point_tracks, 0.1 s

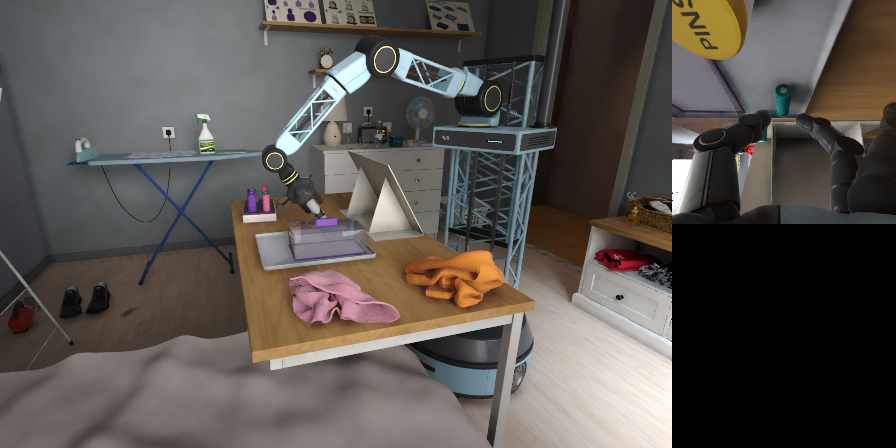R -45 -21 1372, 57 71 42, -26 -33 91, 34, tips 0 -30 176, 30 125 157, 0 27 178, -30 125 157. Base. Camera 1223, 0 -95 -30
0: (302.2, 192.6, 1.322)
1: (324.2, 219.6, 1.348)
2: (320.8, 214.9, 1.396)
3: (0.000, -0.030, 0.176)
4: (0.030, 0.125, 0.157)
5: (0.000, 0.027, 0.178)
6: (-0.030, 0.125, 0.157)
base: (0.000, 0.000, 0.000)

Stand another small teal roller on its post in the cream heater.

0: (302.2, 194.9, 1.325)
1: (324.3, 221.6, 1.351)
2: (321.1, 217.2, 1.397)
3: (0.000, -0.027, 0.175)
4: (0.030, 0.124, 0.157)
5: (0.000, 0.024, 0.177)
6: (-0.030, 0.124, 0.158)
